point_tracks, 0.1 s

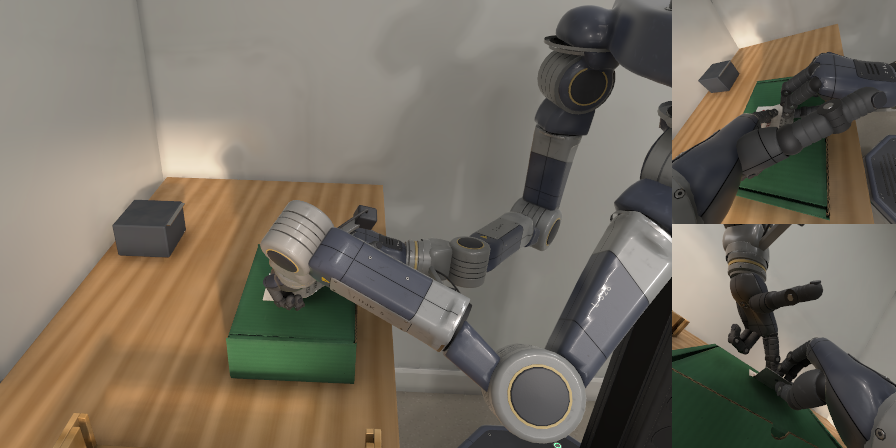R -20 84 882, -83 47 30, -56 -74 -38, 0, tips 14 42 123, 23 54 124, 6 54 125, -10 43 56, -22 42 51. L -28 135 825, 27 81 52, 46 37 -81, 96, tips 123 -11 37, 30 -133 108, 6 -137 115, -9 -33 67, -19 -34 62. Base. Camera 608, 2 -88 -48
0: (385.2, 239.9, 0.846)
1: (326.4, 277.8, 0.886)
2: (319.5, 269.3, 0.878)
3: (0.014, 0.042, 0.123)
4: (0.023, 0.054, 0.124)
5: (0.006, 0.054, 0.125)
6: (-0.010, 0.043, 0.056)
7: (-0.022, 0.042, 0.051)
10: (292.8, 249.3, 0.762)
11: (334.0, 330.2, 0.778)
12: (301.6, 292.3, 0.872)
13: (0.123, -0.011, 0.037)
14: (0.030, -0.133, 0.108)
15: (0.006, -0.137, 0.115)
16: (-0.009, -0.033, 0.067)
17: (-0.019, -0.034, 0.062)
base: (0.000, 0.000, 0.000)

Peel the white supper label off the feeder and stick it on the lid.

0: (384.9, 240.0, 0.846)
1: (326.2, 277.8, 0.886)
2: (319.3, 269.4, 0.879)
3: (0.013, 0.048, 0.121)
4: (0.023, 0.051, 0.123)
5: (0.006, 0.051, 0.123)
6: (-0.011, 0.044, 0.055)
7: (-0.021, 0.041, 0.052)
10: (292.8, 253.0, 0.766)
11: (334.5, 333.3, 0.781)
12: (302.4, 295.9, 0.875)
13: (0.124, -0.011, 0.037)
14: (0.030, -0.135, 0.106)
15: (0.003, -0.133, 0.118)
17: (-0.019, -0.033, 0.062)
base: (0.000, 0.000, -0.001)
